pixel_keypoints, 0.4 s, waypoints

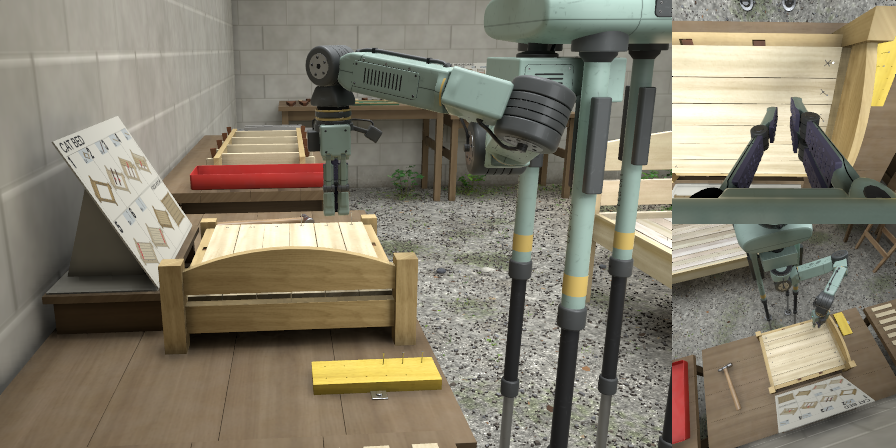R -1 -36 1175, 3 96 27, 8 26 -96, 16. Base. Camera 489, -1 -96 -26

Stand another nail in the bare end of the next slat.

R523390369523497372524504373 B500500500
